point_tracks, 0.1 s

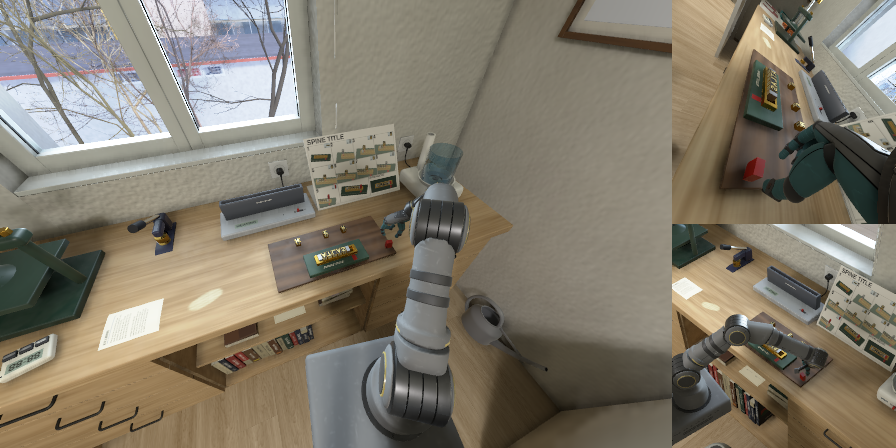R 196 37 808, 0 69 73, -98 -16 15, 20, tips 12 17 105, 13 61 105, 6 37 62. Camera 683, 0 -69 -72
0: (396.0, 208.9, 0.721)
1: (395.0, 234.2, 0.805)
2: (383.8, 232.4, 0.811)
3: (0.012, 0.017, 0.105)
4: (0.013, 0.061, 0.105)
5: (0.006, 0.037, 0.062)

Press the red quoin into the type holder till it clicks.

0: (395.9, 210.3, 0.719)
1: (394.7, 234.6, 0.806)
2: (383.7, 234.7, 0.806)
3: (0.012, 0.016, 0.105)
